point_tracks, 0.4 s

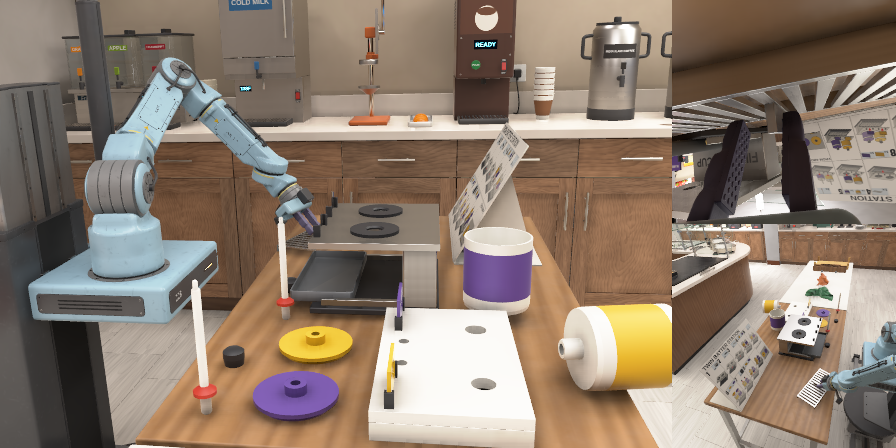R -50 7 1657, 63 77 -13, 48 -25 84, 26. Base. Camera 477, -3 -96 -26
0: (286.3, 189.9, 1.673)
1: (310.7, 228.0, 1.638)
2: (319.8, 223.5, 1.676)
base: (0.000, 0.000, 0.000)

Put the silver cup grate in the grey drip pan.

0: (286.3, 190.8, 1.673)
1: (313.4, 227.7, 1.649)
2: (317.3, 225.7, 1.666)
